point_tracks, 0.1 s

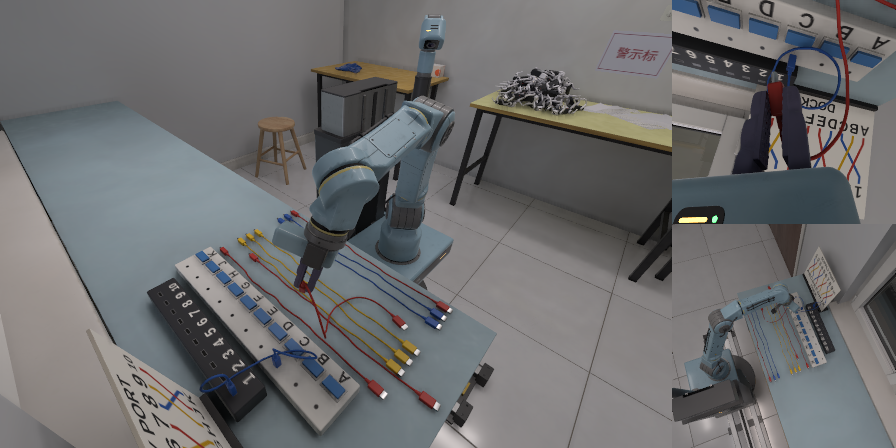R -48 103 525, -32 86 40, 91 39 -11, 11. Base. Camera 555, 2 -80 -60
0: (328.8, 222.6, 0.478)
1: (299.1, 278.9, 0.527)
2: (315.3, 286.3, 0.524)
base: (0.000, 0.000, 0.000)

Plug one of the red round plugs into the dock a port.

0: (349.7, 238.0, 0.453)
1: (317.6, 299.7, 0.493)
2: (328.3, 305.8, 0.489)
